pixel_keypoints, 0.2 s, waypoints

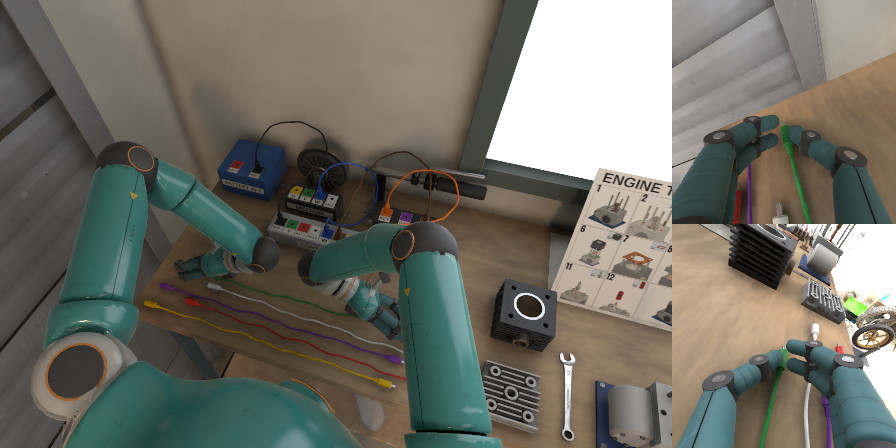R 152 213 919, 82 54 18, -9 43 -90, 3, tips 0 -10 142, 12 11 144, -12 10 144. L -342 94 1023, -83 13 55, 48 -35 80, 9, tips 0 13 144, 12 -13 145, -12 -13 145. Base. Camera 1685, -2 -61 -79

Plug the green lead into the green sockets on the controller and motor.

R524612509570647515571662505t500493504i500506503m500506503 L389557510360558512349568507t500504502i500497501m500497501 B500500500
